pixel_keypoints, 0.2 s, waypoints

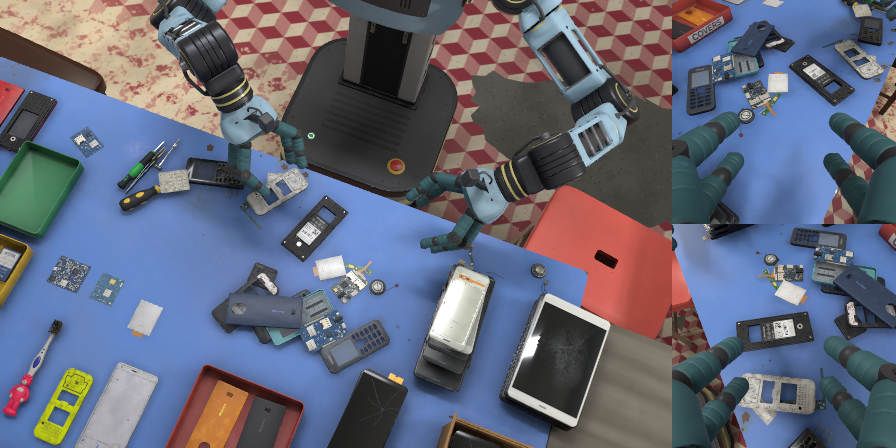R -95 -82 1108, 40 75 53, -74 60 -29, 60, tips 19 -38 131, 19 38 131, -19 38 131, -19 -37 131. L 145 -5 1108, -81 40 43, -22 -89 40, 67, tips 19 42 131, 19 -41 132, -19 -41 132, -19 41 132. Camera 1867, 5 -39 -92

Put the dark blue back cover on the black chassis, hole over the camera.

R384290502437367505393407506t500500500i500500500r500500500 L623472489548485483561551487t500494499i500507499m500507499r500493499
